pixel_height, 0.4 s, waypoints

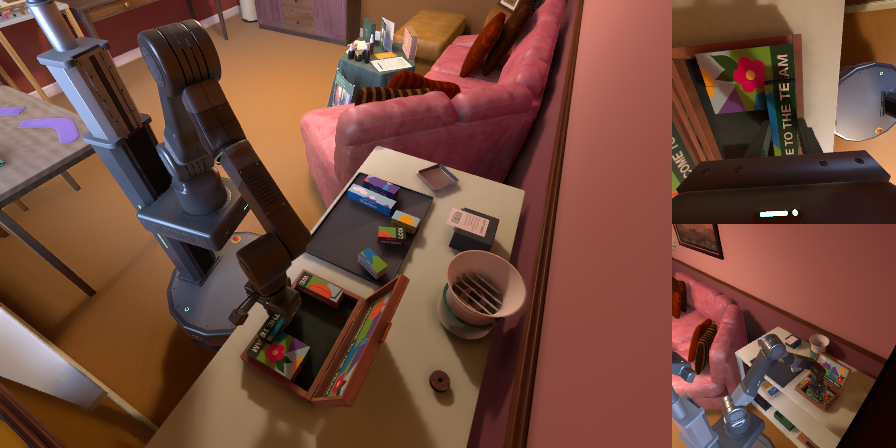R -135 703 329, 0 100 0, -87 0 49, 37. Base. Camera 768, 0 76 65, 100 0 0

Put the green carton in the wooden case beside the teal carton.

R278316053500500500499 B500500500
